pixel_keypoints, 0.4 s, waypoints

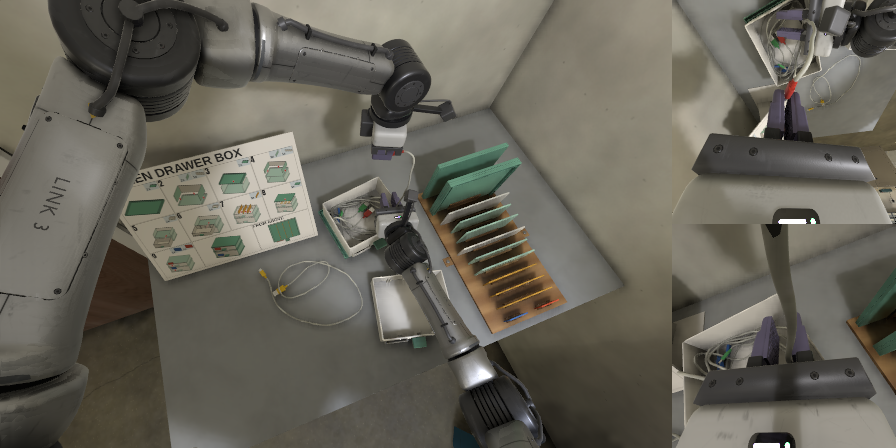R 137 -61 797, -11 -73 67, 99 -10 5, 17. L 91 -143 605, 0 41 91, -7 91 -41, 5. Base. Head 17 66. Camera 803, 0 -41 -91

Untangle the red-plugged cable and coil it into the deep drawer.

R567534472538481474570476476 L555321500545396502545385498 B500500500
